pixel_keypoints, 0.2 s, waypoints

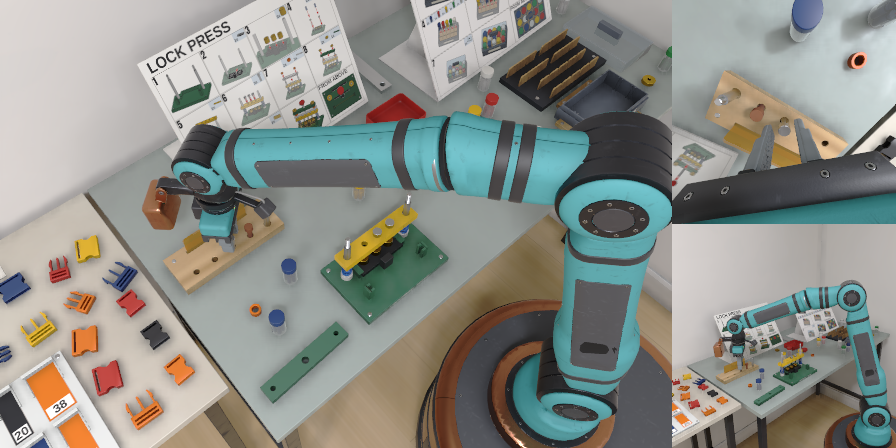R -193 24 1044, 0 54 84, -8 84 -53, 29. Camera 949, 0 -54 -84

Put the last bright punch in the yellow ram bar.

R383462500395511493392526507
